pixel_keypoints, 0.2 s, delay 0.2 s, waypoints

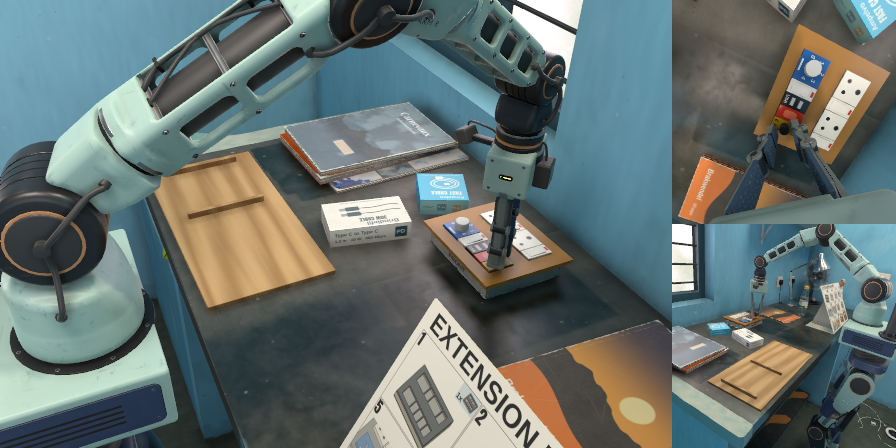R 247 38 1041, 0 82 58, 45 -52 73, 25. Base. Camera 705, 0 -82 -58

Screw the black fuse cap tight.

R673435500660545506664528495 B500500500
